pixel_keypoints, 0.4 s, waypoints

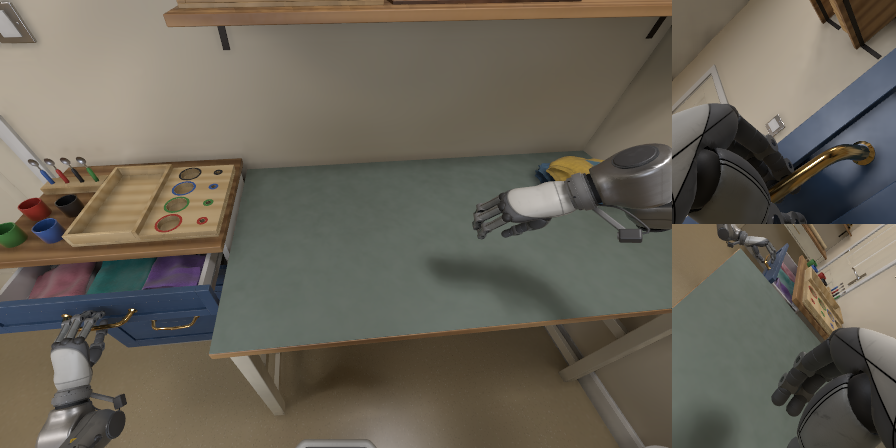R 341 18 602, -10 44 89, -99 -11 -6, 39, tips 14 23 134, 25 79 135, 7 79 135, -11 79 131. L -593 242 704, -19 -53 83, 5 84 54, 16, tips 16 -34 134, 25 -65 135, 6 -67 135, -11 -68 132. Base. Head 0 46. Camera 1401, 0 -70 -72

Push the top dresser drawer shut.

R698468501670513501644509501t500500500r500501500 L247681547276628542268611537t500501500i500492502m500500500r500500500 B500500500
